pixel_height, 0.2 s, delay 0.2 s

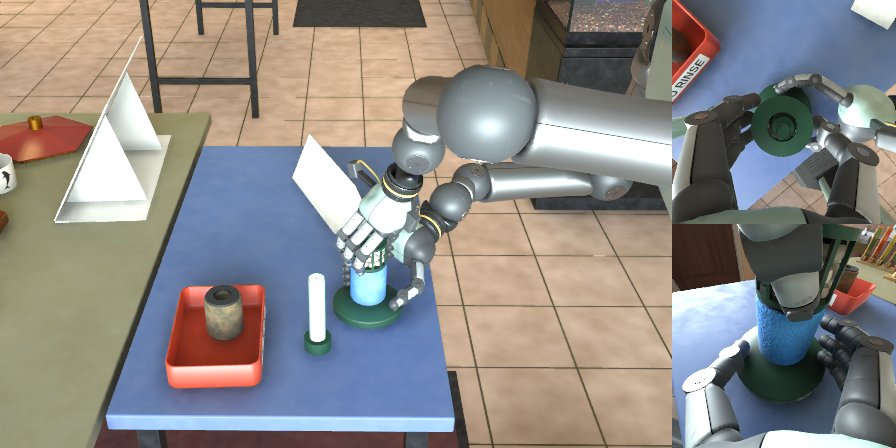R 63 784 1068, -64 30 -71, -77 -19 61, 81, tips 0 -50 145, 23 49 147, 0 49 147, -23 49 147. L 55 701 1059, -27 92 27, 73 2 68, 65, tips 0 41 145, 23 -35 146, 0 -42 147, -23 -38 146. Base. Camera 822, 0 52 85, 100 0 0

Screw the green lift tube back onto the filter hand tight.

R373289028501500499502t500498501i500500500m500500500r500498500 L369241135500500500501t500502500i500495500m500501500r500497500 B500500500
